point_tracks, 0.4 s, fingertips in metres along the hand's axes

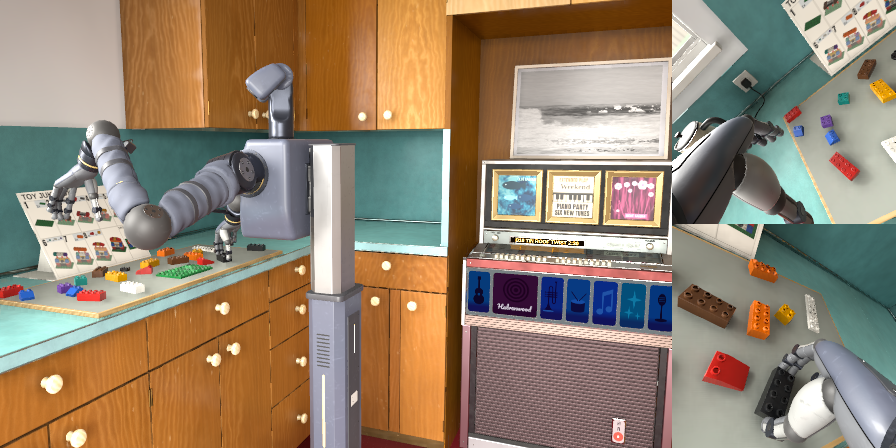R -385 106 2065, 1 99 13, -52 -11 84, 61, tips 15 8 124, 24 84 126, 7 84 125, -10 40 66, -21 39 59. L -630 -20 1484, 1 99 13, 91 5 -42, 96, tips 15 12 123, 21 -106 124, 4 -106 125, -13 -107 122, -28 -104 102. Base. Camera 413, -1 -99 -13
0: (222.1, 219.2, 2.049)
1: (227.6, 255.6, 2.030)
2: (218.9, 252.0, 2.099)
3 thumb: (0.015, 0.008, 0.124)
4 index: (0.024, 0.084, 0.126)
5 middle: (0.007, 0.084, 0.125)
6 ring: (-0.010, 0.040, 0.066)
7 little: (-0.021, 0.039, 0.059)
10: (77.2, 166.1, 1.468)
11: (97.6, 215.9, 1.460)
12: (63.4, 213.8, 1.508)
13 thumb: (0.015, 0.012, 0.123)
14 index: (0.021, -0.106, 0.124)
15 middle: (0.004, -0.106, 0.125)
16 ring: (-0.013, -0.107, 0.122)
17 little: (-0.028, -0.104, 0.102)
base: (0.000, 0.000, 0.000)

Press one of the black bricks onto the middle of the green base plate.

0: (221.1, 208.7, 2.040)
1: (226.0, 244.8, 2.030)
2: (218.4, 242.3, 2.082)
3 thumb: (0.016, 0.035, 0.121)
4 index: (0.023, 0.071, 0.125)
5 middle: (0.006, 0.068, 0.122)
6 ring: (-0.010, 0.040, 0.061)
7 little: (-0.021, 0.040, 0.055)
10: (77.2, 166.2, 1.467)
11: (97.7, 216.0, 1.459)
12: (63.4, 213.9, 1.508)
